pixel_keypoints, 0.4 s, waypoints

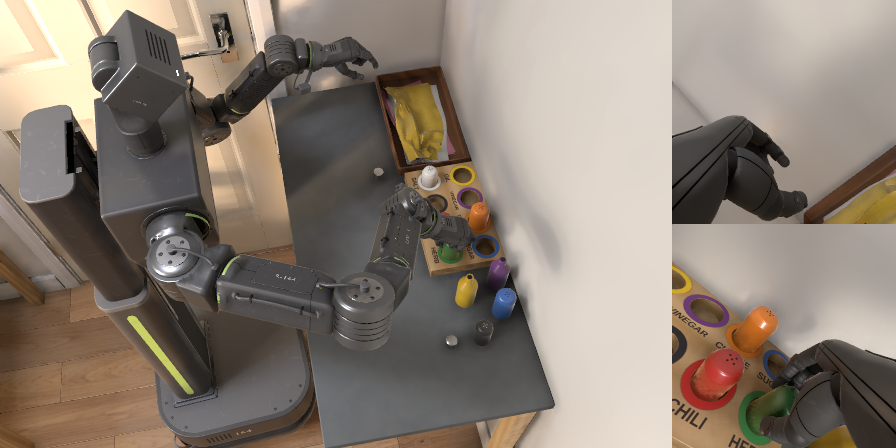R 245 39 1421, 13 51 85, 99 -14 -7, 27, tips 13 17 104, 20 55 105, 5 59 105, -9 36 47, -18 35 43. L 70 -345 1515, 65 29 70, -73 47 49, 17, tips 12 -19 105, 13 -61 106, 5 -36 62, -8 -34 55, -18 -33 50. Base. Camera 1311, -6 -52 -85

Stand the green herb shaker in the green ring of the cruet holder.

R615487507606532506621529507t500515497i499495499m500492498r500500500l500500500 L495232500523278501537262499t500500500i500499501m500500499r500500499l500500499 B500500500
